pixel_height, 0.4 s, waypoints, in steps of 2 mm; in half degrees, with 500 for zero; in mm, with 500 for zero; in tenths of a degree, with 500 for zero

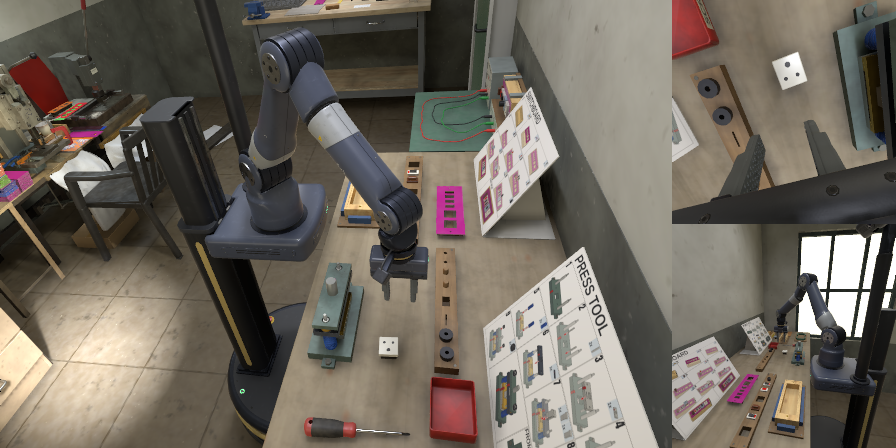R 54 696 611, 0 100 0, -98 0 19, 43. Base. Camera 1680, -7 62 78, 99 12 0

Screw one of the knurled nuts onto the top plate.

R446324455500500499500
